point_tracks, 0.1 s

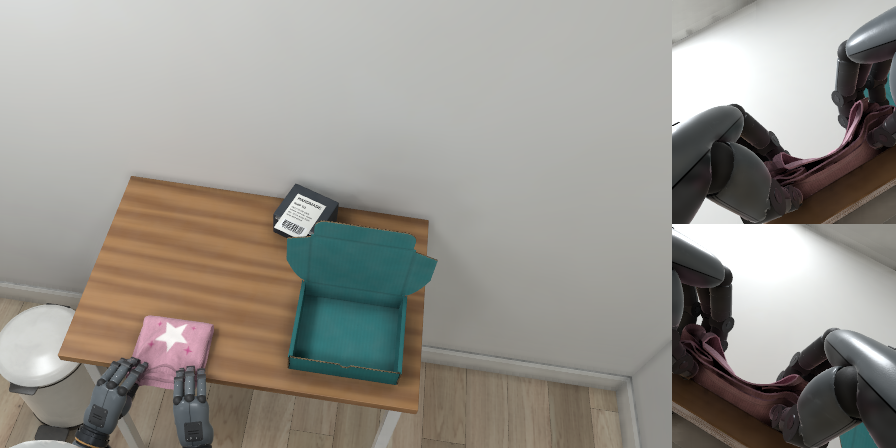R -306 315 1359, -15 -63 76, 4 -77 -63, 4, tips 17 40 121, 25 60 124, 6 61 124, -13 57 121. L -402 300 1360, 34 -55 76, -17 76 63, 6, tips 17 -34 124, 24 -57 125, 6 -56 125, -13 -50 121. Base. Camera 1323, 8 -59 -81
0: (184.0, 427.9, 1.268)
1: (186.1, 380.7, 1.367)
2: (184.9, 373.5, 1.352)
3: (0.017, 0.040, 0.121)
4: (0.025, 0.060, 0.124)
5: (0.006, 0.061, 0.124)
6: (-0.013, 0.057, 0.121)
10: (102.7, 414.4, 1.269)
11: (138.5, 373.4, 1.369)
12: (138.3, 365.4, 1.352)
13: (0.017, -0.034, 0.124)
14: (0.024, -0.057, 0.125)
15: (0.006, -0.056, 0.125)
16: (-0.013, -0.050, 0.121)
base: (0.000, 0.000, 0.000)

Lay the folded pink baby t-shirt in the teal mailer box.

0: (183.9, 427.2, 1.268)
1: (185.9, 379.5, 1.365)
2: (184.9, 373.4, 1.353)
3: (0.020, 0.059, 0.113)
4: (0.024, 0.045, 0.119)
5: (0.006, 0.052, 0.121)
6: (-0.014, 0.055, 0.121)
10: (102.5, 414.1, 1.268)
11: (138.4, 372.0, 1.365)
12: (138.2, 365.9, 1.353)
13: (0.017, -0.040, 0.124)
14: (0.023, -0.051, 0.125)
15: (0.006, -0.050, 0.125)
16: (-0.013, -0.048, 0.121)
